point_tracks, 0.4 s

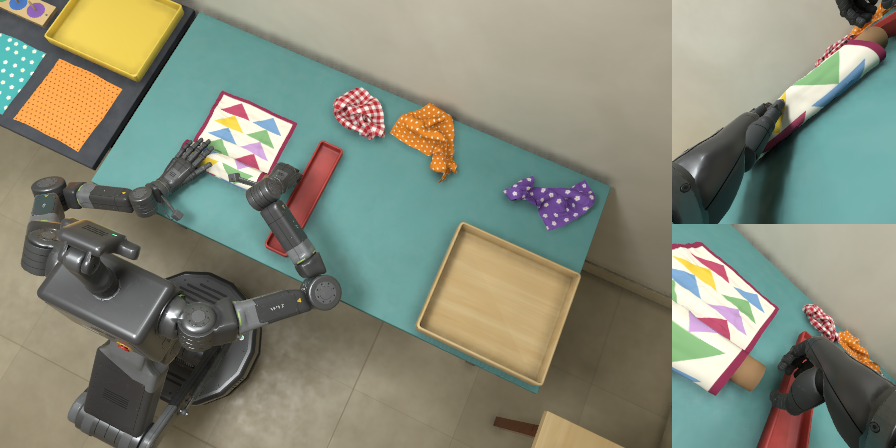R -165 -121 1654, -1 28 96, 40 -88 26, 33, tips 15 22 125, 21 69 126, 4 69 126, -13 71 121, -28 74 109. L -440 -169 1753, 30 -16 94, -52 80 30, 30, tips 56 -104 75, 27 -144 97, 4 -153 102, -18 -145 98, -40 -123 85. Base. Camera 1626, 1 -28 -96
0: (276.9, 168.2, 1.539)
1: (277.0, 190.7, 1.647)
2: (284.4, 175.8, 1.661)
3: (0.015, 0.022, 0.125)
4: (0.021, 0.069, 0.126)
5: (0.004, 0.069, 0.126)
6: (-0.013, 0.071, 0.121)
7: (-0.028, 0.074, 0.109)
10: (176.6, 173.0, 1.640)
11: (194.7, 176.7, 1.761)
12: (201.5, 164.0, 1.746)
13: (0.056, -0.104, 0.075)
14: (0.027, -0.144, 0.097)
15: (0.004, -0.153, 0.102)
16: (-0.018, -0.145, 0.098)
17: (-0.040, -0.123, 0.085)
base: (0.000, 0.000, 0.000)

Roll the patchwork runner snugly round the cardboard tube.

0: (277.4, 170.3, 1.555)
1: (278.4, 190.5, 1.665)
2: (283.9, 179.5, 1.676)
3: (0.015, 0.029, 0.125)
4: (0.021, 0.063, 0.126)
5: (0.004, 0.062, 0.126)
6: (-0.013, 0.062, 0.121)
7: (-0.028, 0.066, 0.109)
10: (176.6, 172.9, 1.641)
11: (194.7, 176.7, 1.761)
12: (201.5, 164.0, 1.746)
13: (0.055, -0.104, 0.075)
16: (-0.018, -0.144, 0.098)
